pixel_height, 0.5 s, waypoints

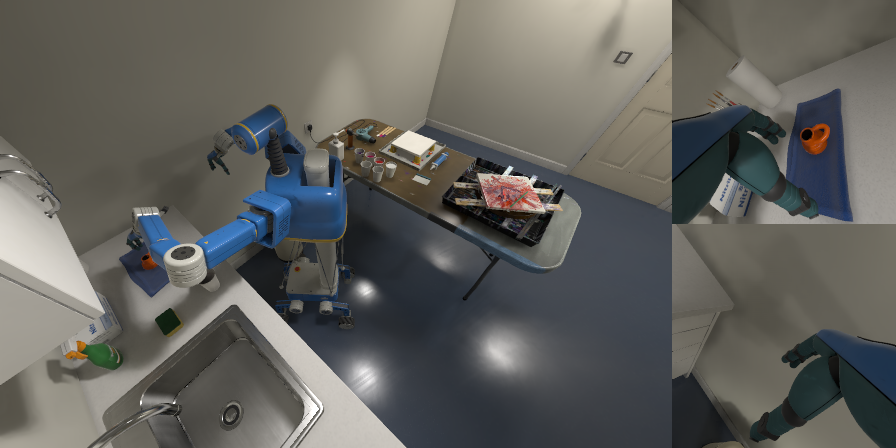R -640 820 1090, 0 100 0, -90 0 44, 89, tips 15 -6 124, 21 98 127, 4 99 125. L -784 831 604, 0 100 0, 100 0 -1, 90, tips 15 6 125, 21 -99 126, 4 -100 126. Base. Camera 1171, -2 76 65, 100 2 0

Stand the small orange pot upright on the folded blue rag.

done
